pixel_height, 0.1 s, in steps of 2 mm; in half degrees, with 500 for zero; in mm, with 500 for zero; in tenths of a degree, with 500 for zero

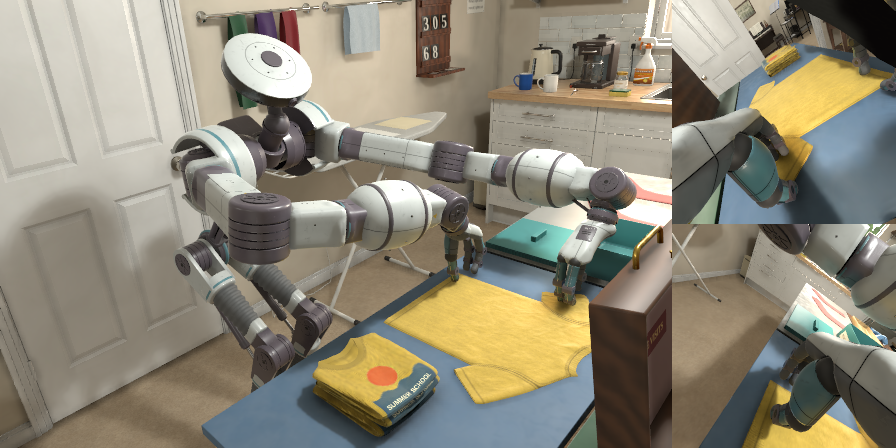R 281 658 1174, 0 100 0, 72 0 70, 45, tips 22 25 153, 30 91 155, 6 91 154. L 508 657 1045, 0 100 1, 71 -1 70, 45, tips 22 -25 153, 30 -91 155, 6 -91 154. Base. Camera 1485, -3 39 92, 100 7 0

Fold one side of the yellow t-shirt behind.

R461269414500500500500t500500500i500500499m500500500 L571288415500500500501t500500500i500500499m500500500
